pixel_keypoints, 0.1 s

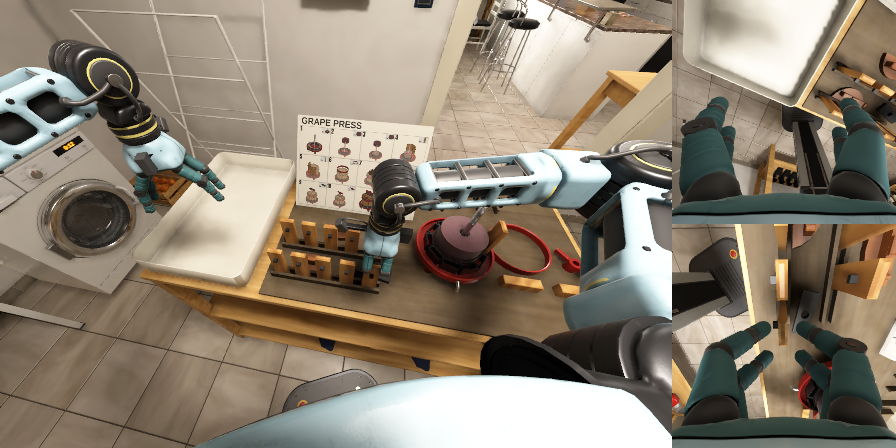R 89 82 512, 0 62 79, 18 -77 61, 25, tips 19 -21 131, 19 20 131, -19 20 131, -19 -21 131. L -313 -60 467, 0 62 79, 97 -19 15, 112, tips 19 66 131, 19 -66 131, -19 -66 131, -19 66 131. Base. Camera 1460, 0 -62 -79

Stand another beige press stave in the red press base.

R546508511537565514538544505t500501500i500500500m500499500r500500499 L312379500 B500500500
